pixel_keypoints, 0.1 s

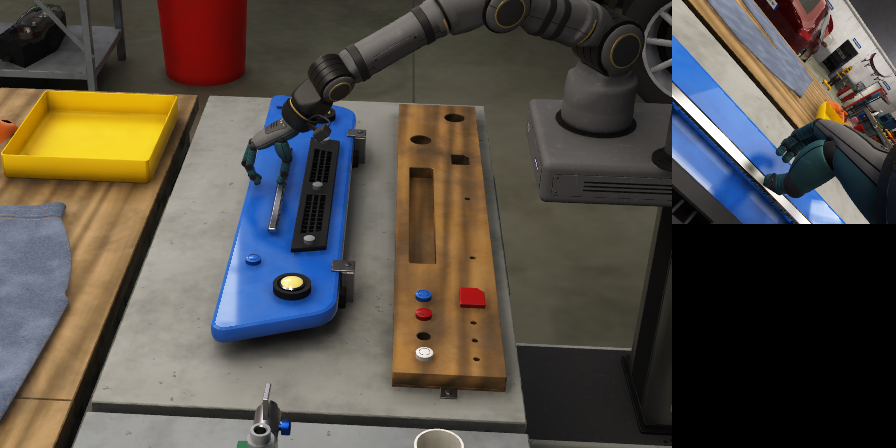R -118 -80 1951, -2 85 52, -100 -4 3, 26, tips 12 19 104, 17 58 105, 3 58 105. Base. Camera 969, 2 -86 -50

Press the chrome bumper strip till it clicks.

R432354505445446505422444505t500501500i500499500m500500500 B500500500
